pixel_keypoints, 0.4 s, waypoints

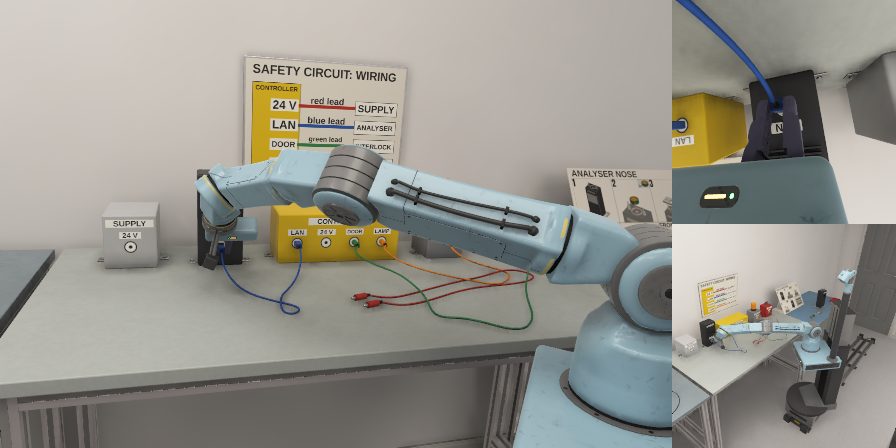R -255 52 1135, -21 59 78, -96 1 -26, 14. Base. Camera 1230, 6 -97 -25

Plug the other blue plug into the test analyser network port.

R384482513388532511376532513 B500500500
